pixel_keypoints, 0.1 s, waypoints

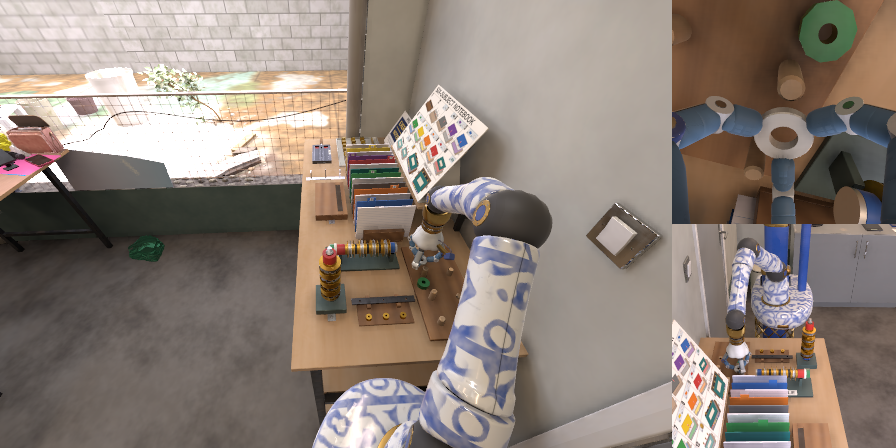R 276 120 883, -1 73 68, -100 -7 6, 35, tips 0 -25 132, 22 13 132, -23 12 132. Base. Camera 735, 0 -74 -68

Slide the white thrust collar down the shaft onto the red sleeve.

R592489432590534437577532439t500509495i488493494m512493493
